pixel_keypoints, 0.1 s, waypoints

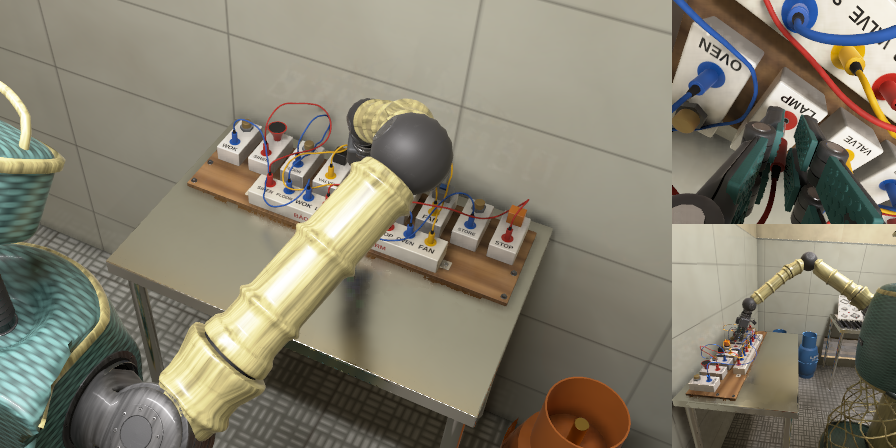R 67 -112 1811, 1 41 91, -99 -10 6, 12. Base. Camera 2198, 4 -69 -72

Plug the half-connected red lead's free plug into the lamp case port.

R530385500532426500524423500 B500500500
